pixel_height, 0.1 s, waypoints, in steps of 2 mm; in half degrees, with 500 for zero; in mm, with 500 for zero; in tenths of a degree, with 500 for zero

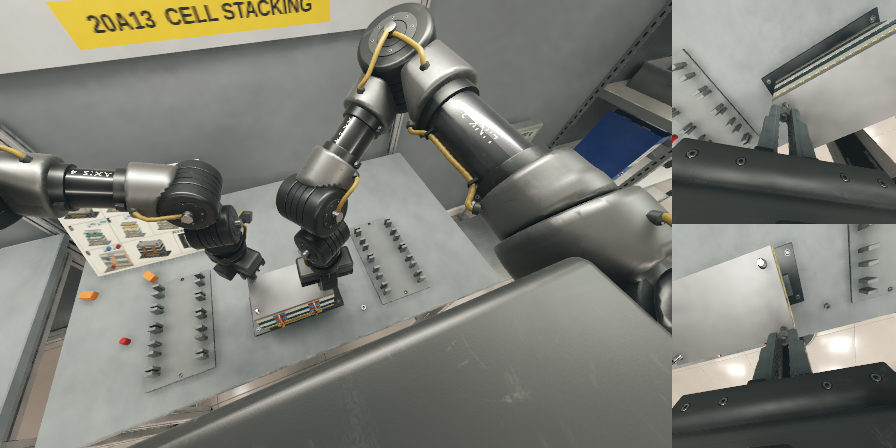R -23 559 227, 0 100 1, 96 0 28, 12. L -215 560 248, 0 100 0, 91 0 -40, 12. Base. Camera 1601, 0 81 59, 100 0 0

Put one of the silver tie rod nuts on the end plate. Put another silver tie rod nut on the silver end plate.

R325284518499501499488 L249276518500500501488 B500500500
